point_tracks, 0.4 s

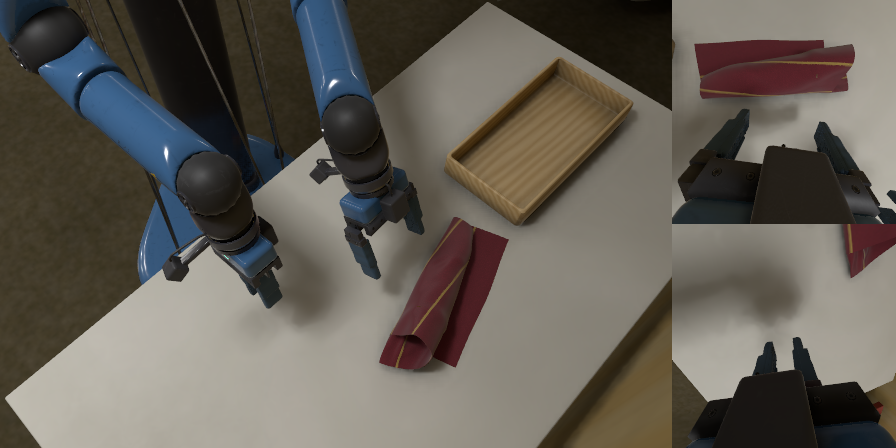R -104 95 911, 20 64 74, 67 46 -58, 26. L 86 35 954, 30 73 62, -67 62 -40, 94. Base. Camera 924, -2 -50 -87
0: (236.5, 237.2, 0.823)
1: (253.4, 281.0, 0.925)
2: (272.8, 297.7, 0.898)
10: (371.1, 185.2, 0.880)
11: (367.6, 270.6, 0.931)
12: (415.6, 222.5, 0.978)
base: (0.000, 0.000, 0.000)

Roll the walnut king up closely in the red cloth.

0: (237.1, 237.8, 0.823)
1: (253.9, 281.5, 0.925)
2: (273.3, 298.2, 0.898)
10: (372.2, 189.2, 0.883)
11: (368.8, 273.9, 0.935)
12: (416.3, 225.5, 0.981)
